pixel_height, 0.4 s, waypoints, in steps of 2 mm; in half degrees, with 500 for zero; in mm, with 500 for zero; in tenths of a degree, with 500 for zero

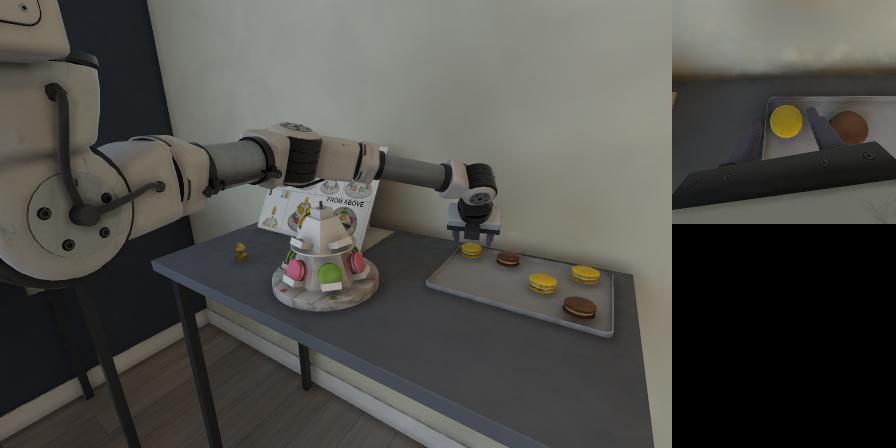R 323 323 782, 25 76 60, 91 1 -40, 62. Base. Camera 1225, -2 32 95, 100 5 0

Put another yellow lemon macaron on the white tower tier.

R471245441500500500500 B500500500
